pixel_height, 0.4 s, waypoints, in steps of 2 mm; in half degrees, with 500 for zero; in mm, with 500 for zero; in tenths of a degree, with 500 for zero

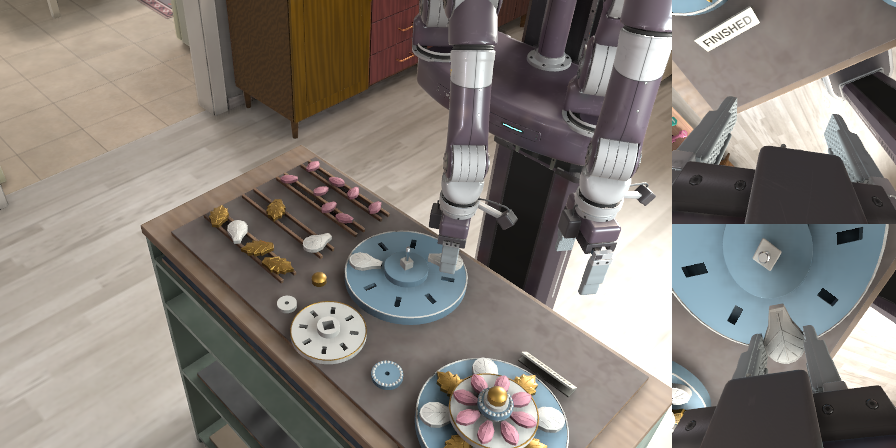R 213 876 905, -1 100 2, 26 -1 96, 40. L 404 794 802, 0 100 0, -12 0 99, 94. Base. Camera 1834, 0 66 75, 100 0 0

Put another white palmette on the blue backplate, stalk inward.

R451264471499500500495 L575264520 B500500500
